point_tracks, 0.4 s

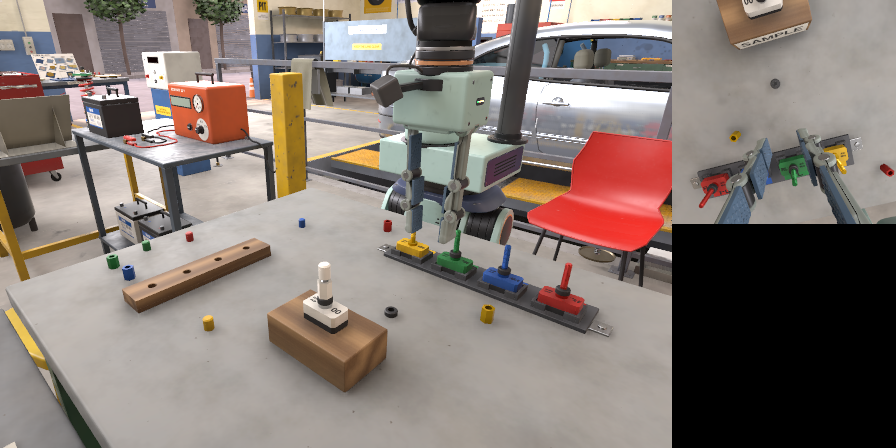R 123 -5 543, 1 92 40, -73 -26 63, 37. Base. Camera 1201, -1 -92 -39
0: (437.6, 125.3, 0.495)
1: (449.7, 224.9, 0.525)
2: (411.3, 213.7, 0.560)
base: (0.000, 0.000, 0.000)

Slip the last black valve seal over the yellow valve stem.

0: (399.8, 173.2, 0.469)
1: (414.6, 275.3, 0.498)
2: (376.7, 260.4, 0.534)
